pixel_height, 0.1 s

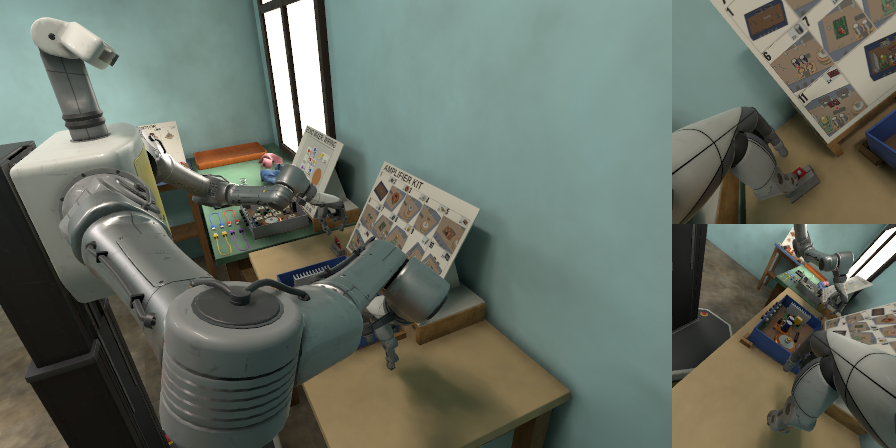R 37 561 568, 0 100 0, -38 0 93, 41, tips 12 11 134, 17 90 135, 7 47 80, -11 44 71. L -51 584 1145, 7 100 3, -95 8 -30, 15, tips 15 -28 134, 16 -71 135, 7 -47 81, -11 -43 72. Base. Camera 684, -4 44 90, 100 8 0

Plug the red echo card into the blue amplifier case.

R378348123500500500499t500500500i500500500m500500500r500500500 L335230081500485499485t501483496i502518495m500500497r500500497
